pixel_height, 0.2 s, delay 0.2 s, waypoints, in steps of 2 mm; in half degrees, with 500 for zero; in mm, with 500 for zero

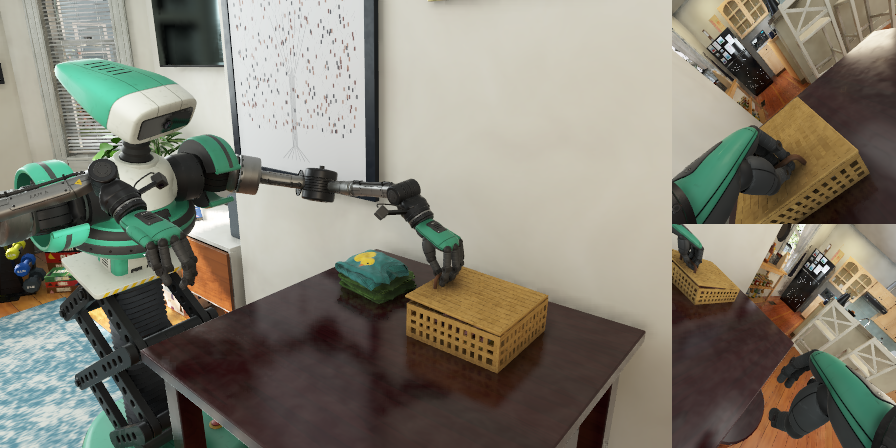R -298 385 863, 15 98 -9, 84 -17 -51, 36, tips 15 21 124, 23 72 126, 7 73 125, -10 40 66, -21 39 59. L 226 503 1086, 9 99 -11, -67 14 73, 0, tips 15 -49 122, 24 -52 124, 5 -48 123, -12 -47 119, -27 -54 110. Camera 1352, -1 32 95, 100 3 0

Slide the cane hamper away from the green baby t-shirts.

R176278484499499500501t500500500i500501499m500500500l500500499 L449276424500500500500t503477487i496512495m500504498r500500500l500504499
